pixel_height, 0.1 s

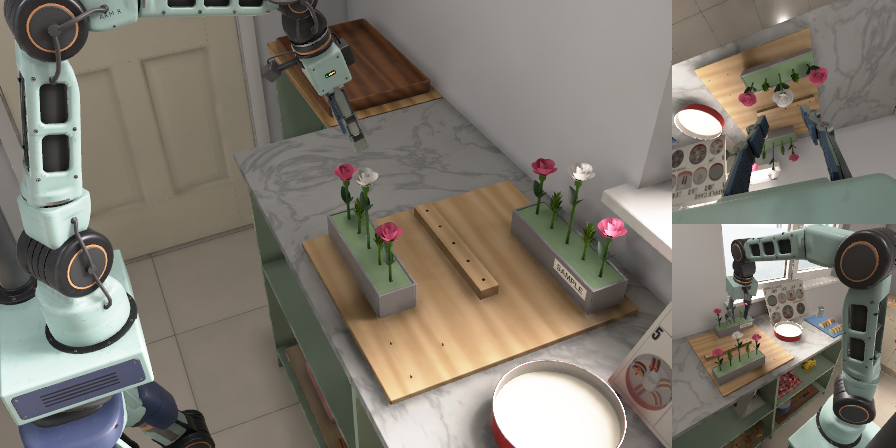R -13 687 1083, 28 95 10, -33 0 94, 58. Base. Camera 1042, -4 64 77, 100 6 0

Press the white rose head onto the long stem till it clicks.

R350127363500500501500 B500500500
